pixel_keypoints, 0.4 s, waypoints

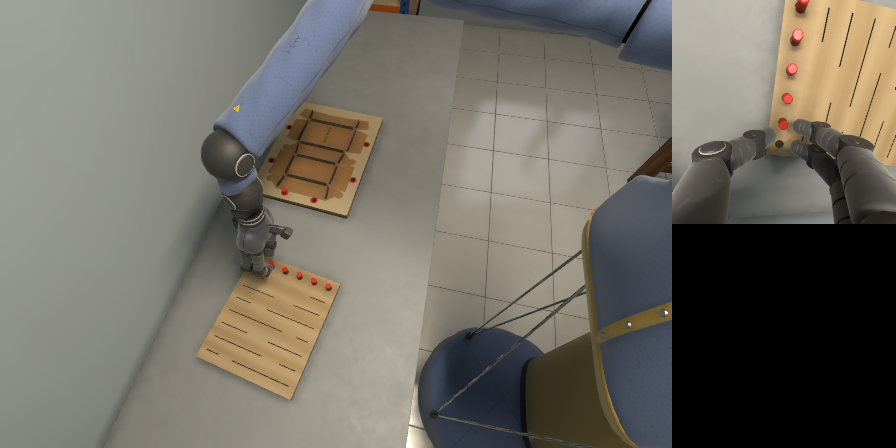R -174 85 936, 2 56 83, -30 79 -53, 20, tips 0 -22 177, 15 21 178, -15 20 178. Base. Camera 904, -4 -50 -86

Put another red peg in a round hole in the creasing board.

R422516523434546518429562523t500500499i500500500m500500500 B500500500
